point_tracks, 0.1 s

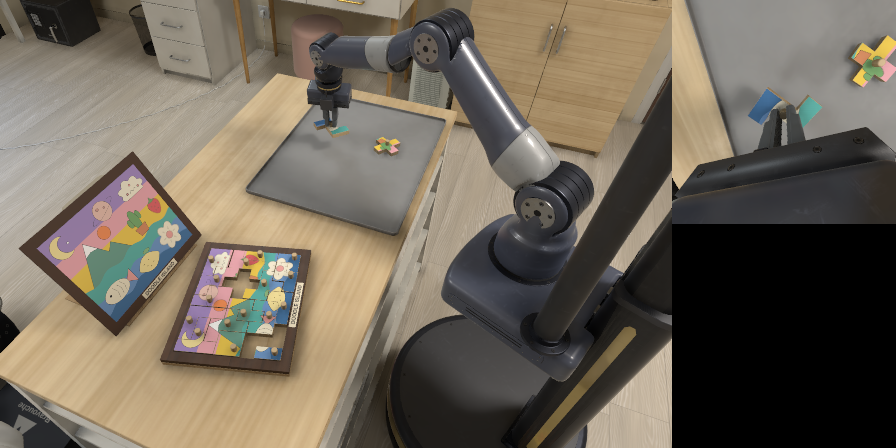R -14 -286 1317, 3 58 81, 98 14 -14, 10. Base. Camera 1645, 0 -69 -72
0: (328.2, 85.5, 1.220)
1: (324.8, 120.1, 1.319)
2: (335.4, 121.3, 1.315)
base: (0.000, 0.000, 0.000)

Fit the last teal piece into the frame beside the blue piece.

0: (321.4, 97.4, 1.180)
1: (321.6, 132.4, 1.279)
2: (328.5, 134.1, 1.273)
base: (0.000, 0.000, -0.001)
